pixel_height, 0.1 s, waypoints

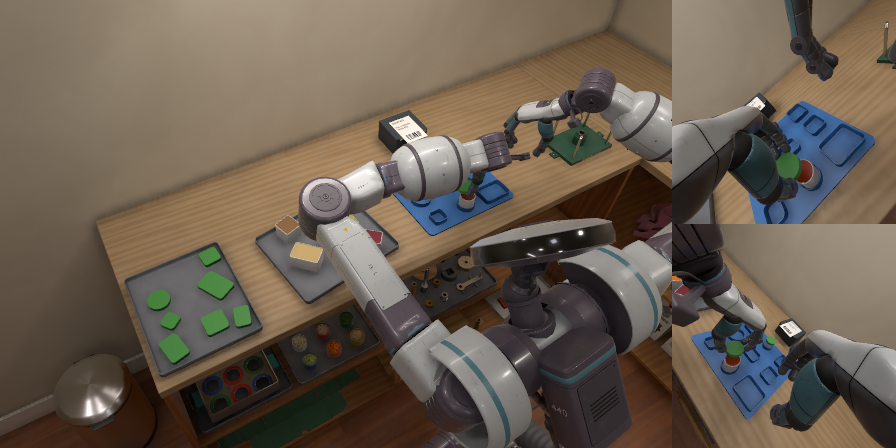R 515 1048 1179, 0 100 -1, -79 0 61, 52, tips 21 22 153, 34 94 155, 9 94 155. L 358 1142 1128, 0 100 -1, 24 0 -97, 43, tips 22 -24 153, 34 -89 155, 9 -87 155. Base. Camera 1248, -1 76 65, 100 1 0

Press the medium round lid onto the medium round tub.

R537141198501505499501t500499500i500500500m500500500 L469182099501500499486t500492499i499503500m500504499 B500500500
